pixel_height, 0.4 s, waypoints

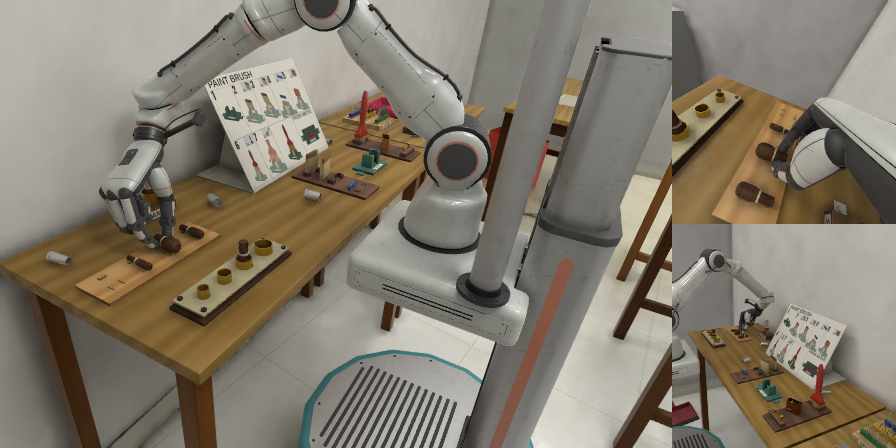R -320 505 790, 29 94 -16, -48 0 -88, 5, tips 21 46 176, 23 82 177, 9 61 102, -14 57 90, -30 56 81. Base. Camera 535, 4 49 87, 100 -8 0

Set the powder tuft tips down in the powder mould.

R159234036499499501495t501510497i501492497m500500493r500500494l501502495 B500500500
